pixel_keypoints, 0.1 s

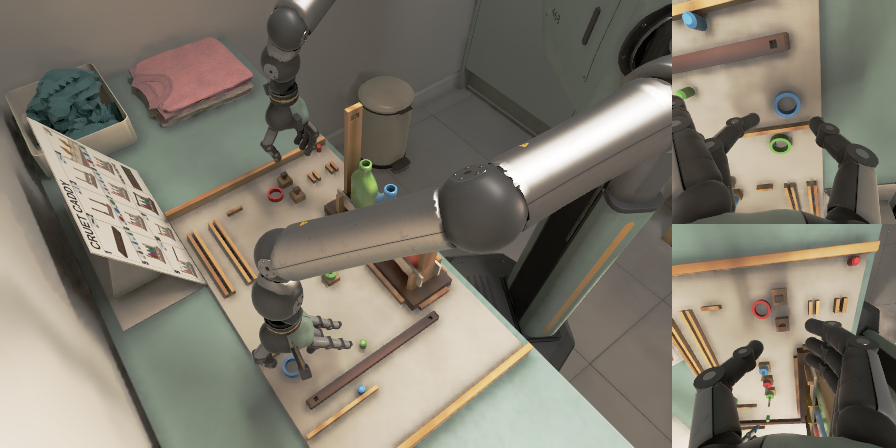R -106 -170 1122, 0 61 79, 83 -45 34, 49, tips 0 -34 145, 23 32 147, 0 33 146, -23 33 146. L -83 246 917, 2 60 80, -94 29 -19, 58, tips 0 39 145, 23 -103 129, 0 -36 146, -23 -99 132. Base. Camera 949, -1 -60 -80

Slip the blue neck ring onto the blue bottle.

R449327500439398499467379501t500500500i500500500m500501500r500500500 L449652500438702501474683500t500500500i500500500m500499500r500497497 B500500500
